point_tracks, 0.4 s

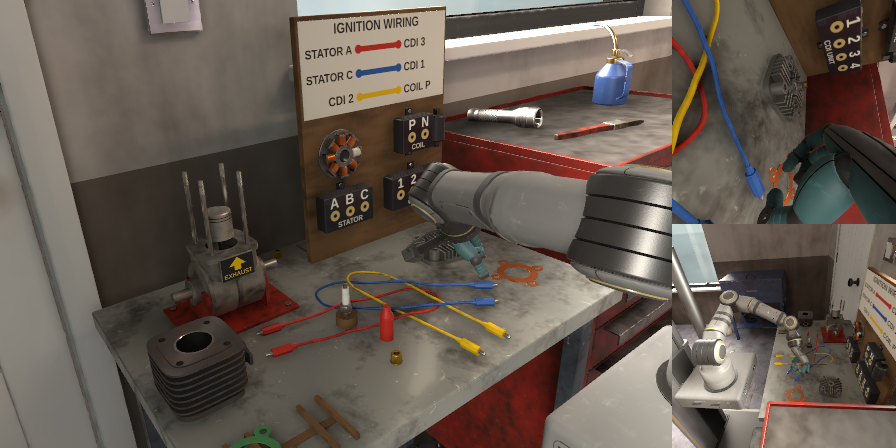R 233 73 844, 54 79 29, 9 -40 91, 12, tips 14 22 91, 14 57 91, 5 37 62. Base. Camera 440, -5 -92 -39
0: (446.3, 208.5, 0.810)
1: (484.2, 274.3, 0.830)
2: (480.9, 264.7, 0.859)
3: (0.014, 0.022, 0.091)
4: (0.014, 0.057, 0.091)
5: (0.005, 0.037, 0.062)
base: (0.000, 0.000, 0.000)

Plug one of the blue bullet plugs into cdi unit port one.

0: (445.3, 216.4, 0.816)
1: (483.6, 281.1, 0.836)
2: (480.2, 271.3, 0.866)
4: (0.014, 0.057, 0.092)
